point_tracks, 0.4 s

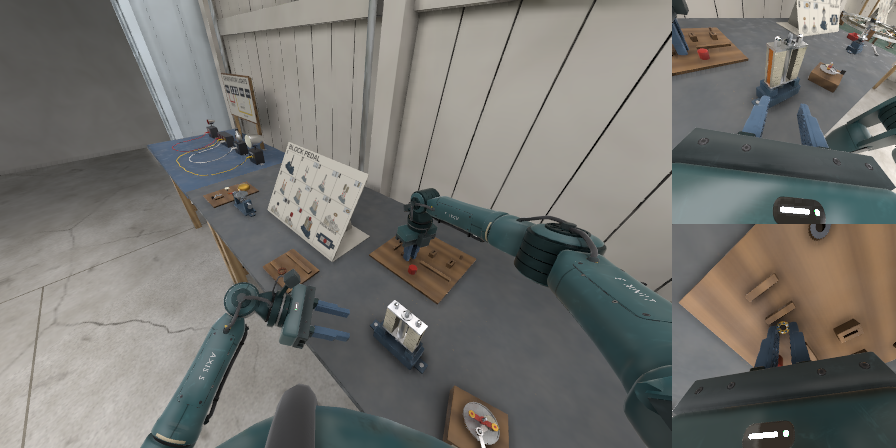R 242 103 732, 0 80 60, 93 -22 28, 16. L 15 210 471, 94 29 17, -5 62 -78, 40. Base. Camera 546, 0 -80 -60
0: (417.1, 225.6, 0.660)
1: (404.4, 256.0, 0.727)
2: (413.6, 253.2, 0.737)
10: (286.2, 310.0, 0.451)
11: (341.5, 337.6, 0.448)
12: (342.3, 309.7, 0.495)
base: (0.000, 0.000, 0.000)

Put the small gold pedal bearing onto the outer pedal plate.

0: (423.1, 210.1, 0.604)
1: (410.5, 242.8, 0.678)
2: (416.0, 241.1, 0.684)
10: (286.0, 310.1, 0.450)
11: (341.4, 337.7, 0.447)
12: (342.2, 309.8, 0.494)
